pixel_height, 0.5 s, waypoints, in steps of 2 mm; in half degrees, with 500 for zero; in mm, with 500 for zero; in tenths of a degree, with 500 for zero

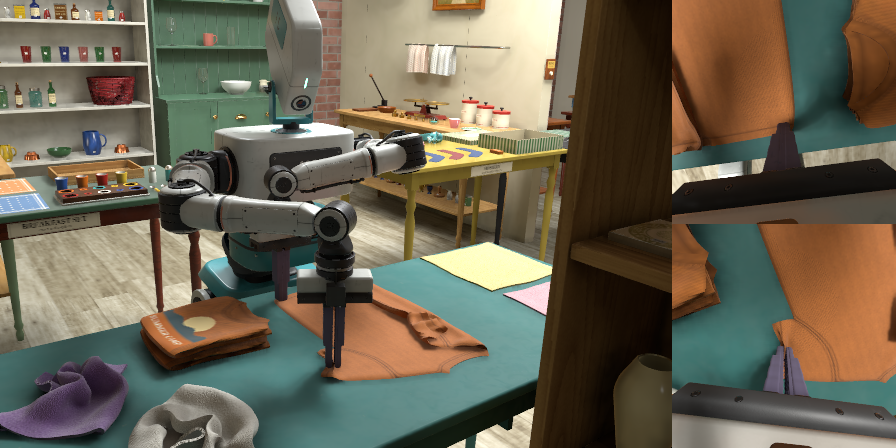R 6 555 997, 0 100 -1, 100 0 7, 4. L -112 555 1284, 0 100 0, -83 0 -56, 0. Base. Camera 1350, 1 29 96, 100 -2 0

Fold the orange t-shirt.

R332360396501500500499 L281289403500500500502 B500500500
